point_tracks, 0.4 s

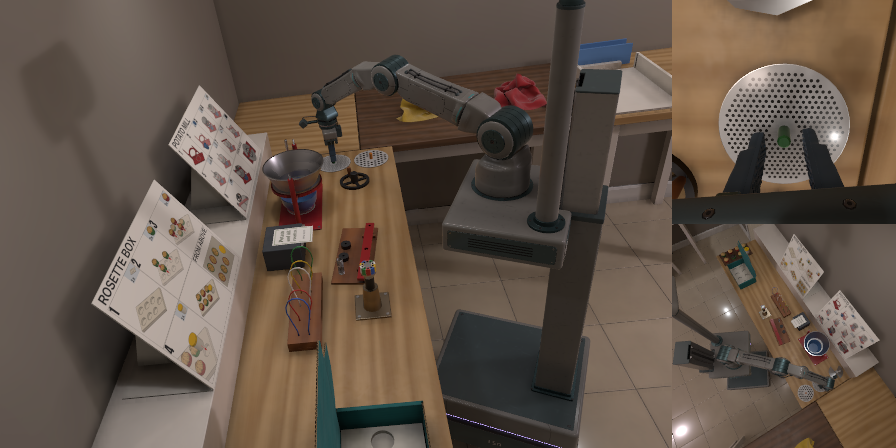R -12 -251 2018, 13 81 57, -12 -56 82, 32. Base. Camera 995, -13 -81 -58
0: (327.1, 125.2, 1.949)
1: (332.5, 158.1, 1.997)
2: (330.9, 151.7, 2.039)
base: (0.000, 0.000, 0.000)

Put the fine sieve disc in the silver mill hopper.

0: (327.7, 128.7, 1.957)
1: (333.0, 161.4, 2.004)
2: (331.3, 154.8, 2.047)
